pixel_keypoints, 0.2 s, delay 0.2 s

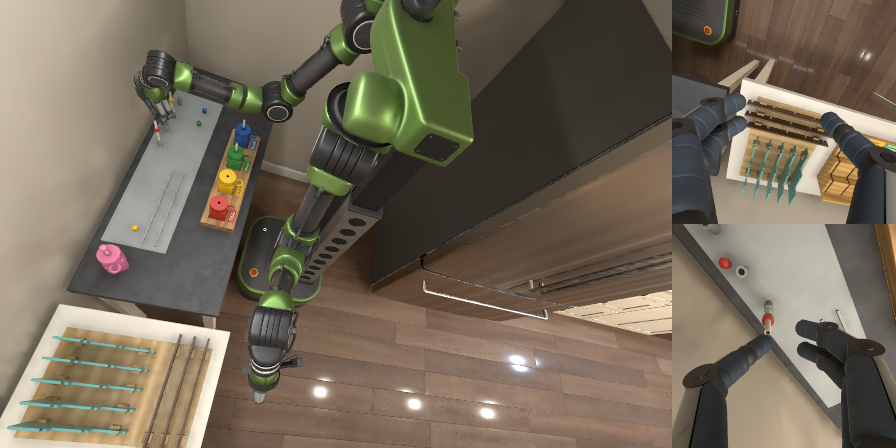R -609 -376 1095, -25 46 85, 81 58 -7, 22, tips 0 -20 145, 12 19 147, -12 19 146. L -190 352 769, -33 41 85, 8 91 -40, 70, tips 0 44 146, 12 -43 147, -12 -43 147. Base. Camera 2012, 33 -40 -85

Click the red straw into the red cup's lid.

R309297513314335511321344513t500500500i500500500m500499500 L427714500420750498421684502t500500500i500500500m500500500 B500500500
